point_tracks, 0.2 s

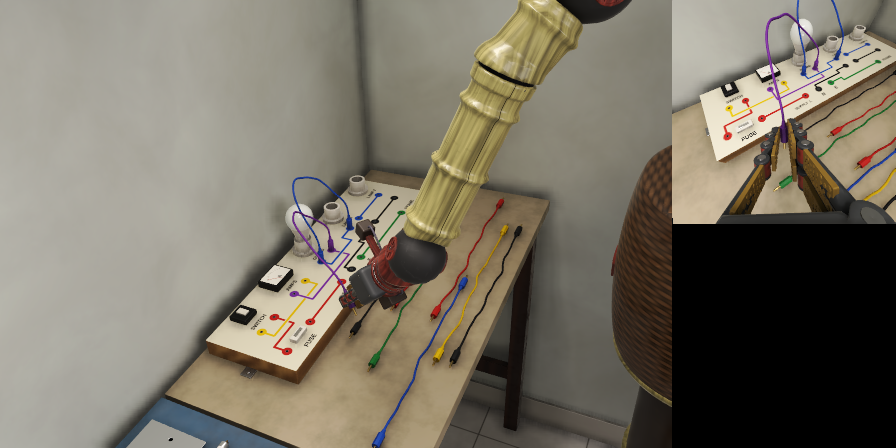R 29 131 1182, -31 32 90, 83 -36 41, 12. Base. Camera 878, -9 -83 -55
0: (375.4, 280.6, 1.074)
1: (343.7, 300.1, 1.176)
2: (358.3, 292.9, 1.189)
base: (0.000, 0.000, 0.000)

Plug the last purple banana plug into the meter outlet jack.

0: (391.3, 285.5, 1.099)
1: (348.8, 294.5, 1.194)
2: (356.6, 289.1, 1.205)
